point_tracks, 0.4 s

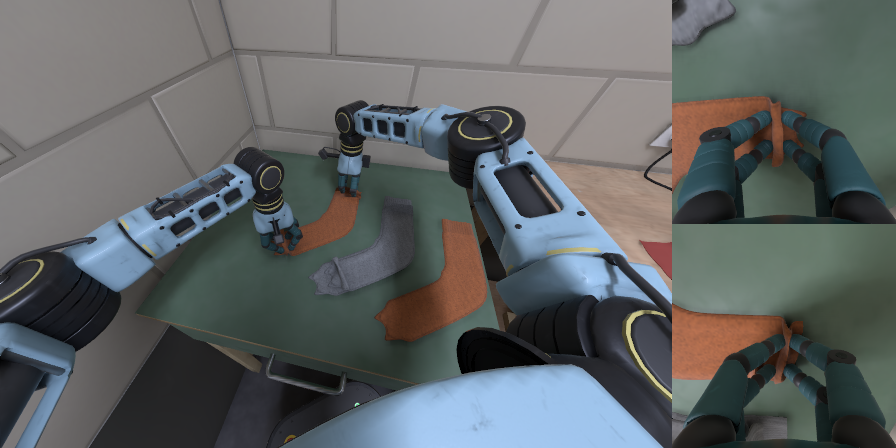R 40 -109 716, -1 65 76, 22 -74 64, 1, tips 19 -5 132, 19 12 132, -19 7 131, -19 -17 130. L -138 48 581, 0 66 76, -94 26 -22, 8, tips 19 5 131, 19 -20 131, -19 -20 131, -19 5 131. Base. Head -24 49. Camera 627, 0 -66 -75
0: (350.1, 154.3, 0.625)
1: (347.3, 190.3, 0.709)
2: (348.6, 185.9, 0.723)
3: (0.019, -0.005, 0.132)
4: (0.019, 0.012, 0.132)
5: (-0.019, 0.007, 0.131)
6: (-0.019, -0.017, 0.130)
10: (270.2, 208.6, 0.490)
11: (274.7, 243.5, 0.578)
12: (285.9, 240.5, 0.584)
13: (0.019, 0.005, 0.131)
14: (0.019, -0.020, 0.131)
15: (-0.019, -0.020, 0.131)
16: (-0.019, 0.005, 0.131)
base: (0.000, 0.000, 0.000)
head: (-0.420, 0.852)

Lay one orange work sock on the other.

0: (350.3, 149.2, 0.613)
1: (347.7, 186.5, 0.697)
2: (348.8, 182.3, 0.710)
3: (0.019, 0.014, 0.122)
4: (0.019, -0.015, 0.117)
5: (-0.019, -0.020, 0.116)
6: (-0.019, 0.007, 0.120)
10: (269.0, 202.7, 0.479)
11: (275.5, 238.9, 0.567)
12: (283.5, 236.7, 0.572)
13: (0.019, -0.014, 0.121)
14: (0.019, 0.008, 0.119)
15: (-0.019, 0.008, 0.119)
16: (-0.019, -0.021, 0.115)
